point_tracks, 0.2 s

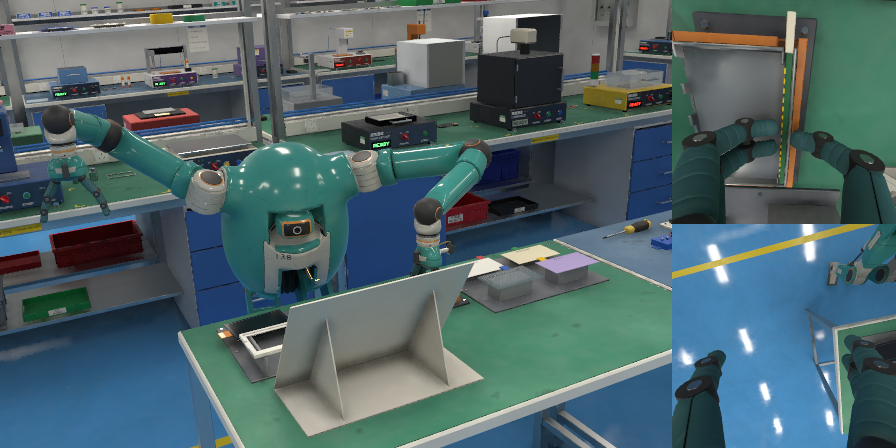R -652 -28 1708, 6 95 31, 96 -14 24, 126, tips 0 -75 146, 12 74 147, -12 74 147. L 246 189 1815, 5 94 33, 42 28 -86, 11, tips 0 15 130, 12 -14 131, -12 -14 131. Base. Camera 824, -5 -94 -33
0: (65.7, 165.3, 1.671)
1: (43.4, 215.9, 1.691)
2: (104.8, 208.1, 1.726)
3: (0.000, -0.075, 0.146)
4: (0.012, 0.074, 0.147)
5: (-0.012, 0.074, 0.147)
10: (427.3, 252.2, 1.775)
11: (430.8, 296.2, 1.801)
12: (424.4, 291.9, 1.828)
13: (0.000, 0.015, 0.130)
14: (0.012, -0.014, 0.131)
15: (-0.012, -0.014, 0.131)
base: (0.000, 0.000, 0.000)

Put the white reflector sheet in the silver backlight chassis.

10: (427.3, 251.4, 1.774)
11: (430.9, 295.6, 1.800)
12: (424.4, 291.2, 1.828)
